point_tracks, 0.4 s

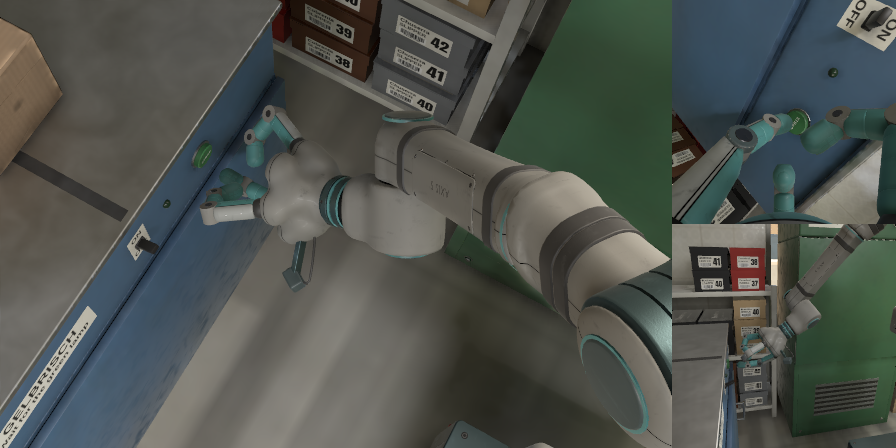R -135 -60 1094, -74 -18 64, -46 -55 -69, 18, tips 0 0 179, 25 14 132, -25 14 132. Camera 1695, 4 -34 -94
0: (297.0, 190.8, 1.017)
1: (237.8, 184.6, 1.108)
2: (221.4, 166.8, 1.081)
3: (0.000, 0.000, 0.179)
4: (0.025, 0.014, 0.132)
5: (-0.025, 0.014, 0.132)

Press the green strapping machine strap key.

0: (290.8, 178.6, 1.022)
1: (232.8, 173.0, 1.113)
2: (216.1, 154.9, 1.086)
4: (0.025, 0.014, 0.133)
5: (-0.025, 0.014, 0.133)
